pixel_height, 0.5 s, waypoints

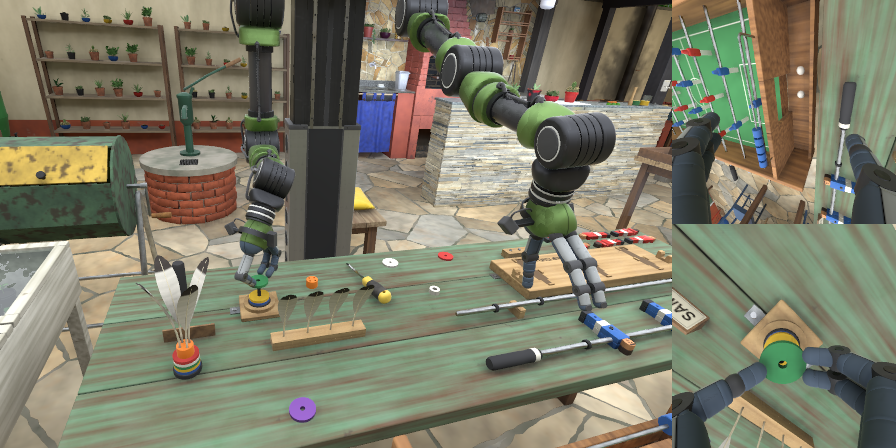R -147 499 739, 0 100 1, 39 -1 92, 32, tips 0 -25 129, 12 25 131, -12 24 131. L 372 334 516, 19 91 -38, -10 40 91, 126, tips 0 75 145, 12 -74 147, -12 -74 147. Base. Camera 571, 2 42 91, 100 -6 0

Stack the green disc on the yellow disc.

R258282070500500500485t500506498i500495498m500495498 L555287237 B500500500
